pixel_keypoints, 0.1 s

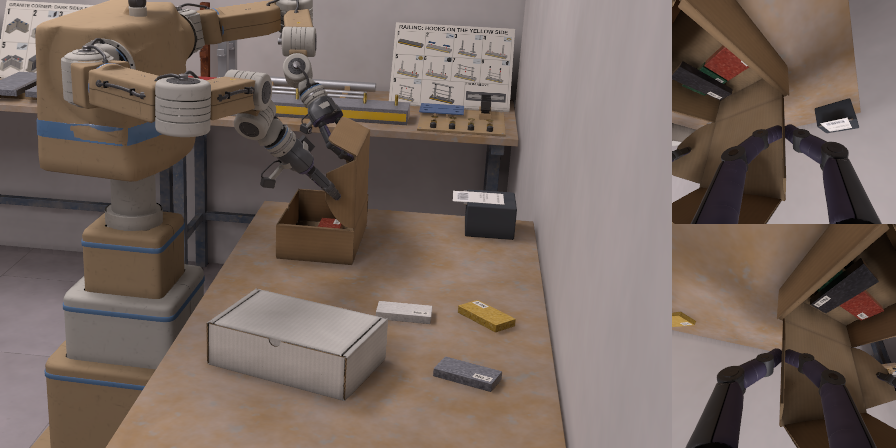R -6 -62 2027, 62 59 51, -40 -33 86, 0, tips 0 -8 145, 0 6 145. L 34 -155 2284, 52 84 -18, 64 -23 73, 0, tips 0 6 146, 0 -7 146. Base. Camera 786, 3 -94 -34

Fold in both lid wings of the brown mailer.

R455390513496450507493446508t500516492i500480489 L480336489513398494508401494t500483491i500522488 B500500500
